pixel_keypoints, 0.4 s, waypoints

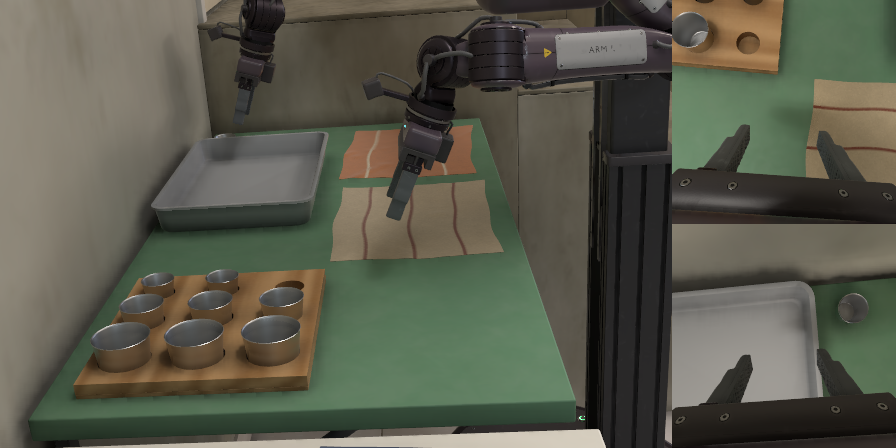R -191 -226 1868, -24 90 36, 6 -36 93, 72. L 85 -34 1305, -32 88 36, 6 -36 93, 75. Base. Camera 556, -8 -93 -36

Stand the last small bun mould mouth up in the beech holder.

R418249500402342500409325500 L588348500558447500558480500 B504434501
